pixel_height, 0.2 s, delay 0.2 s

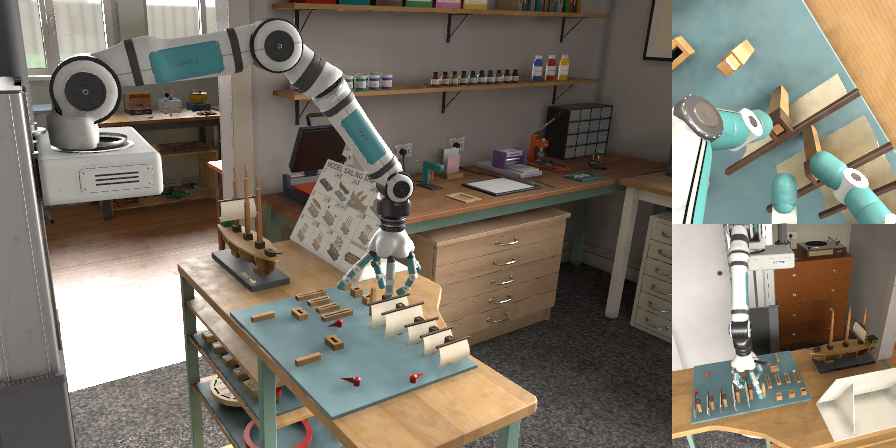R 136 593 1322, -1 100 0, 52 1 -85, 36, tips 0 -26 146, 113 -37 129, 15 21 146, -15 21 146, -113 -36 129. Base. Camera 703, 0 31 95, 100 -2 0

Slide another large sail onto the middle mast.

R388286110500500500501t500499500i500500500m500500500r499500500l500500500 B500500500
